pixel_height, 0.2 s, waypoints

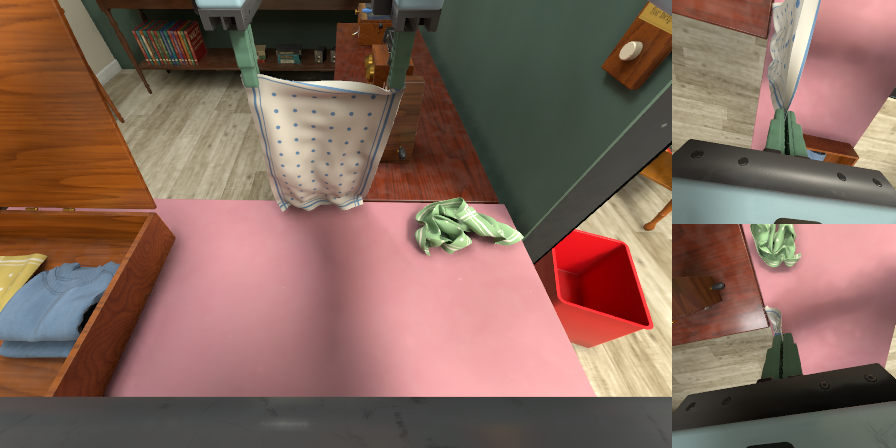R 88 182 411, -1 100 0, 0 0 -100, 2. L -123 181 414, 0 100 1, -1 1 -100, 2. Base. Head 0 52. Camera 536, 0 79 62, 100 0 0

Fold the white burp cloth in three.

R395102328500500500498 L252100329500500500498 B500500500
